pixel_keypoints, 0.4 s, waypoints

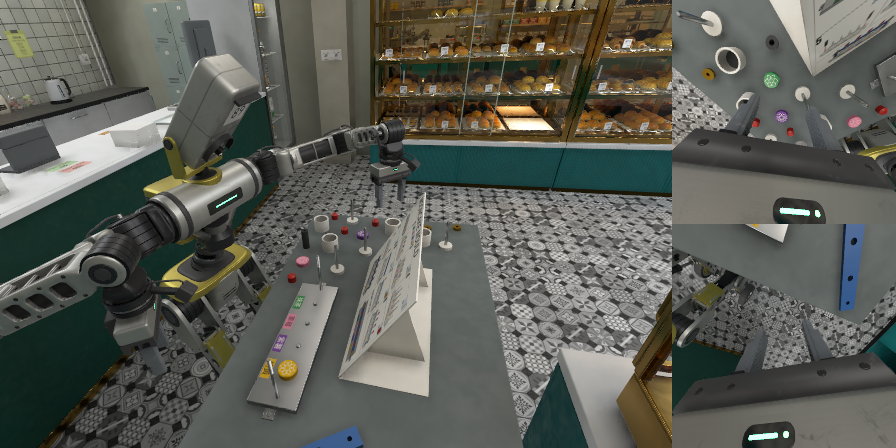R -311 229 594, 6 85 52, 36 47 -81, 49. L 165 -73 1026, 6 86 50, -89 27 -36, 66. Base. Camera 1529, -6 -85 -52

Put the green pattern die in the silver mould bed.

R300618501325670500323716500 L557434559545491557567481556 B500500500
